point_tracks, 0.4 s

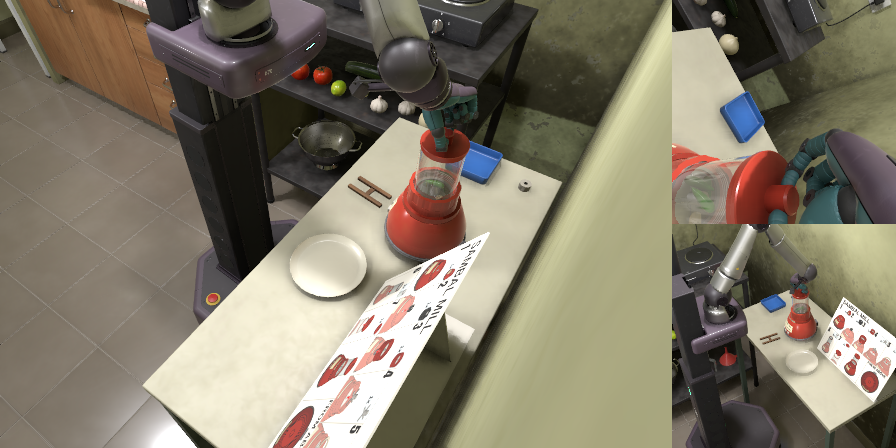R 204 -146 825, 36 72 59, 40 -69 60, 10, tips 19 29 107, 19 62 109, 7 45 63, -10 43 56, -22 42 51. Base. Camera 803, 0 -64 -77
0: (434.1, 79.4, 0.754)
1: (447.8, 145.6, 0.816)
2: (452.1, 135.7, 0.834)
3: (0.019, 0.029, 0.107)
4: (0.019, 0.062, 0.109)
5: (0.007, 0.045, 0.063)
6: (-0.010, 0.043, 0.056)
7: (-0.022, 0.042, 0.051)
base: (0.000, 0.000, 0.000)

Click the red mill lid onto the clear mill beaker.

0: (434.6, 76.8, 0.751)
1: (449.1, 141.9, 0.816)
2: (452.0, 135.3, 0.828)
3: (0.019, 0.034, 0.105)
4: (0.020, 0.054, 0.106)
6: (-0.010, 0.042, 0.056)
